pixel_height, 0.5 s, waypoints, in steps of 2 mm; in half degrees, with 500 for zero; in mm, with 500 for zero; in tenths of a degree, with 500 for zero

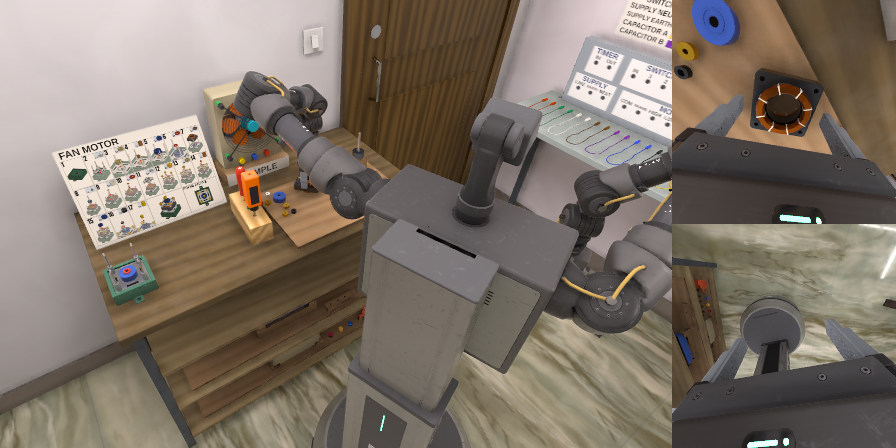R 581 848 727, 0 100 0, 81 0 -58, 110. L -73 881 1212, 0 100 0, 23 0 97, 106. Base. Camera 1762, 2 67 74, 100 -2 0

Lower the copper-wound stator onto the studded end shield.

R548278457 L308180429500501499500 B500500500
